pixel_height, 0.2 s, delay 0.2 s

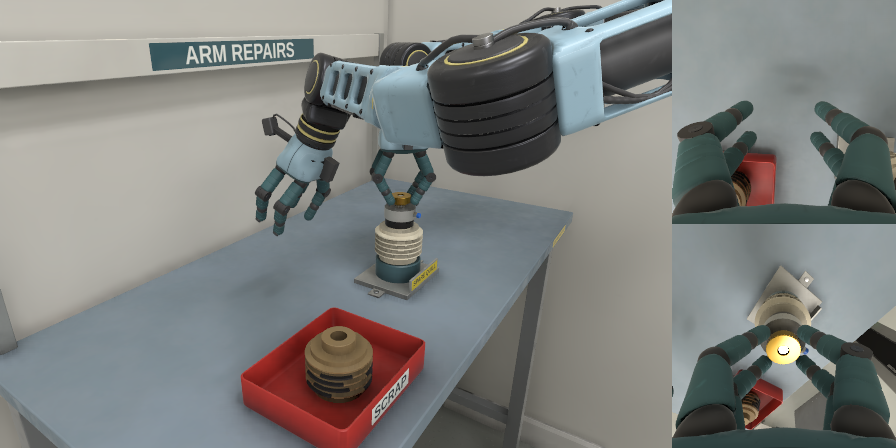R 114 271 819, 1 100 0, 100 -1 3, 26, tips 19 -21 131, 19 21 131, -19 21 131, -19 -21 131. L -80 267 716, -35 91 20, 55 3 84, 60, tips 19 38 131, 19 -39 131, -19 -39 131, -19 38 131. Base. Camera 438, 0 37 93, 100 1 0

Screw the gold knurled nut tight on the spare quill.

R400193166500499500492t500505500i500496500m500495500r500505500 L286212171500500500501t500500500i500500500m500500500r500500500 B500500500
